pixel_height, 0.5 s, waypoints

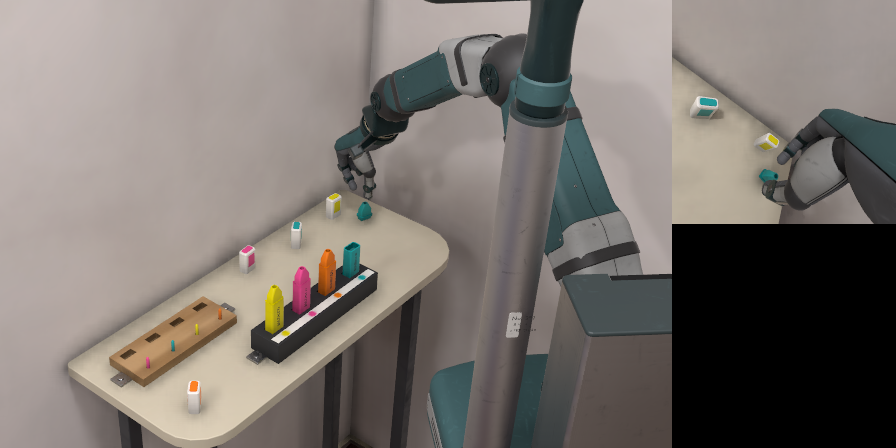R 75 995 1589, 17 99 0, -60 11 79, 13, tips 15 27 124, 15 67 125, 6 43 74. Base. Camera 1083, 2 56 83, 100 -3 0

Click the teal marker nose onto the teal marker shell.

R364190059503502500501t500499500i500500500m500500500 B500500500
